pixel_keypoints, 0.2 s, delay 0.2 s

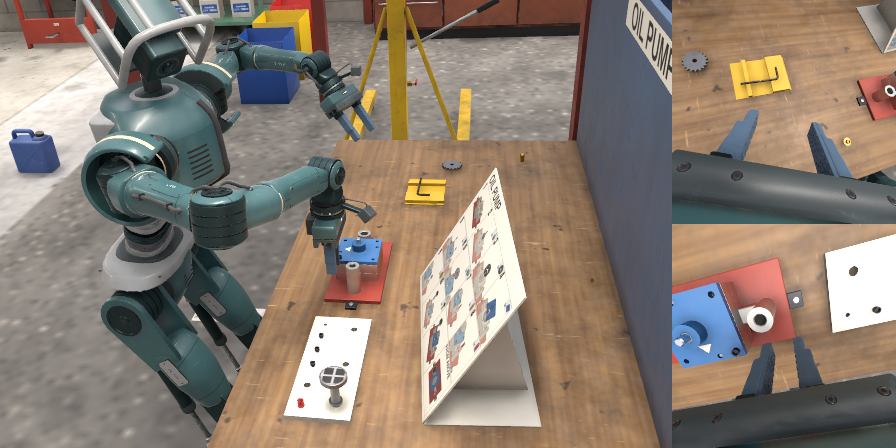R -6 82 1423, 7 86 51, -18 51 -84, 23. L 70 -240 1788, 58 81 5, -57 46 -68, 59. Base. Camera 1743, -8 -86 -51

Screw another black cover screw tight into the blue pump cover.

R488501478486568479499585479 L499304500
